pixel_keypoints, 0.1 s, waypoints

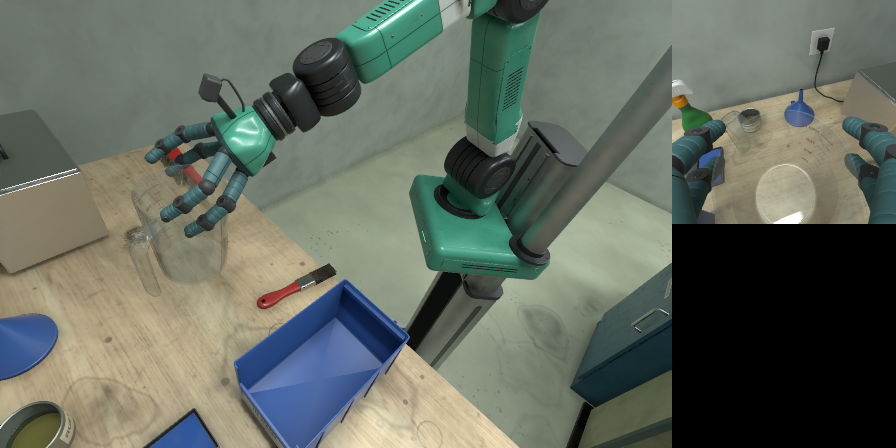R -215 -45 448, -81 58 0, -47 -66 58, 103, tips 18 -59 147, 18 60 146, -18 64 145, -18 -64 145. Camera 1516, 15 -71 -69

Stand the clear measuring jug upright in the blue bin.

R451396449380523459368430480i500500500m500480503r500519503
